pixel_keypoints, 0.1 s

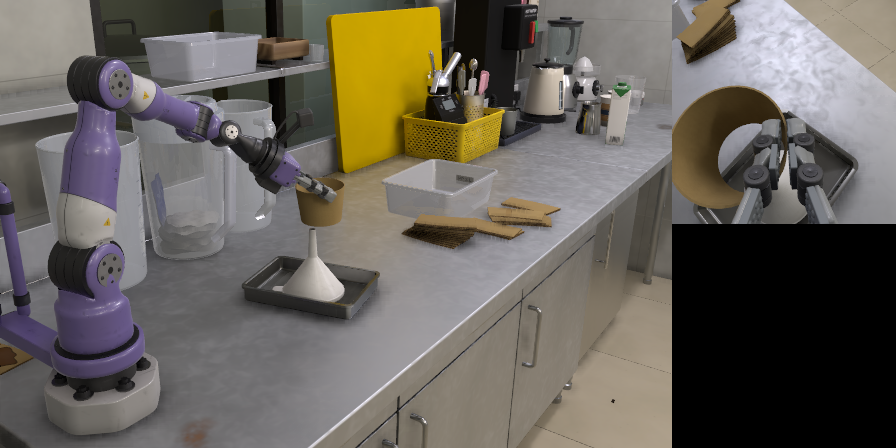R -17 -53 1172, 75 42 51, 35 41 -84, 4. Camera 1410, 0 -94 -35

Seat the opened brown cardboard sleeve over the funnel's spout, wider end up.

R430409497483456495487462499
